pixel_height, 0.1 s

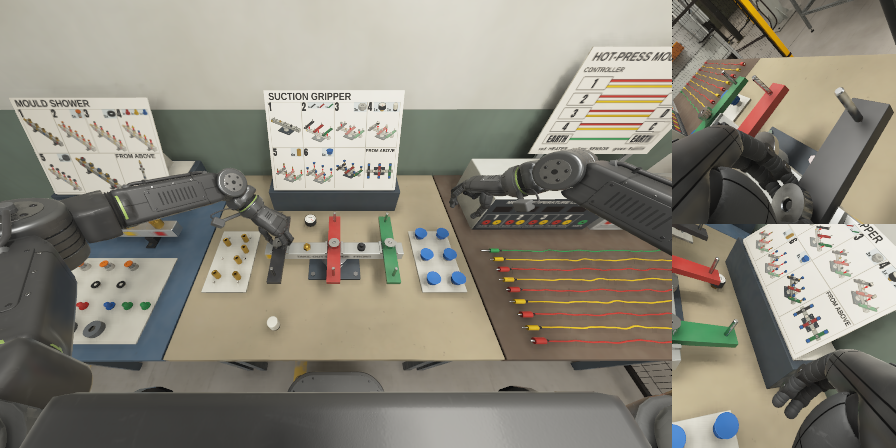R 327 428 380, 0 100 -1, -64 0 76, 40, tips 13 13 105, 20 65 106, 5 65 105, -9 34 55, -18 33 50. L -163 531 344, 0 100 0, -94 0 33, 24, tips 15 -22 104, 20 -58 105, 5 -58 105, -8 -35 48, -18 -34 44. Base. Head 0 52. Camera 649, 0 79 61, 100 0 0

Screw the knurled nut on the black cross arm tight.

R464208221500500500500t500500500i500500500m500500500r500500500l500500500 L277242118500444500502t500501500i500498500m500497500r500501501l500500500 B500500500 E501499
